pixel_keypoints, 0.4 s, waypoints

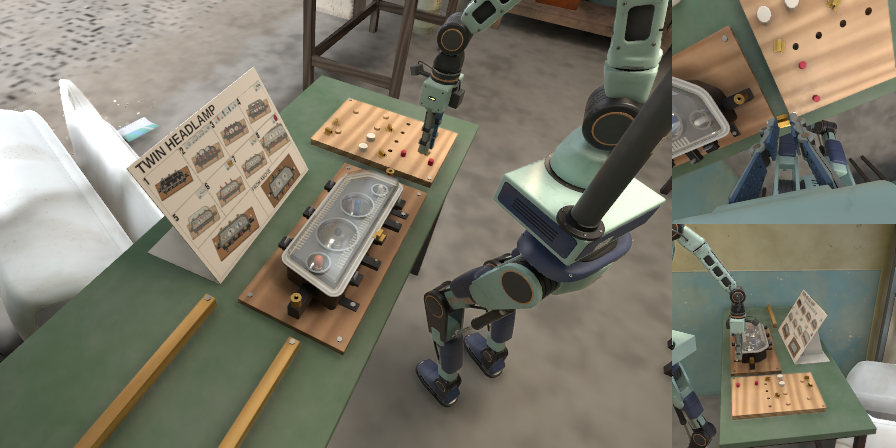R 234 -207 1077, -5 67 74, 57 -59 57, 20. Base. Camera 765, 6 -67 -74

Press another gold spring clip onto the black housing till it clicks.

R583351394571421405575412401
